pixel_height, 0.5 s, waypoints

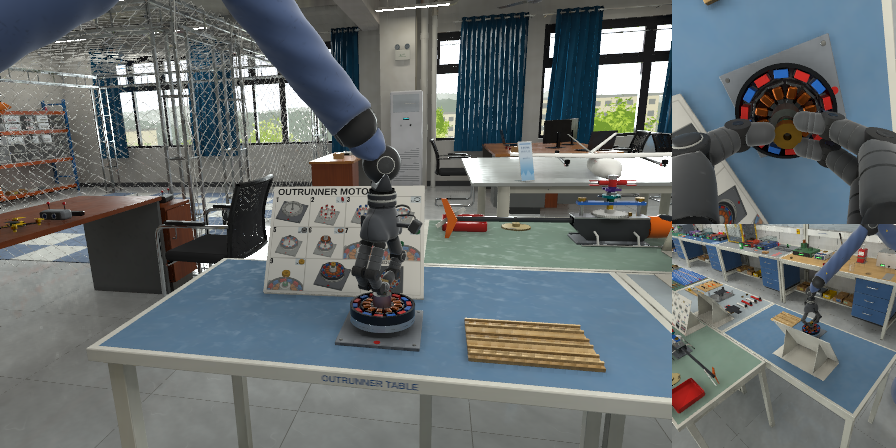R 88 355 908, 0 100 1, -59 0 -80, 18, tips 0 -20 158, 15 19 159, -15 21 160. Base. Camera 441, -1 23 97, 100 4 0

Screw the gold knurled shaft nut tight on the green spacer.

R382286085499627500485t500503498i500497499m500496498 B500500500
